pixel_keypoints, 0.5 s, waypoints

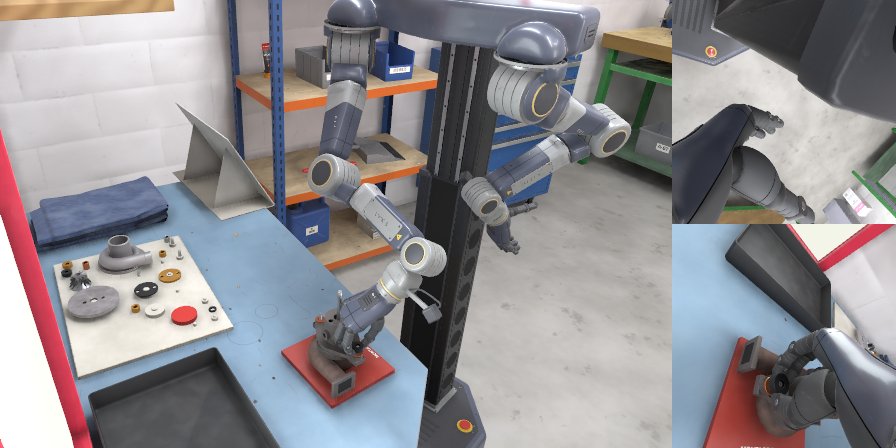R 44 247 1106, -10 76 65, -93 17 -34, 16, tips 12 31 123, 24 62 125, 6 61 124, -10 40 61, -21 39 55. L 469 -1 1380, 89 -7 45, 26 -73 -63, 96, tips 15 12 123, 21 -106 124, 4 -106 125, -13 -107 122, -28 -104 102. Base. Camera 869, 3 -86 -50

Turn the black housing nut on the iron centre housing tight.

R522623496525681492514679504t506507499i498497499m500499500r500500497l500501497 L647503500694472500673522500 B500500500
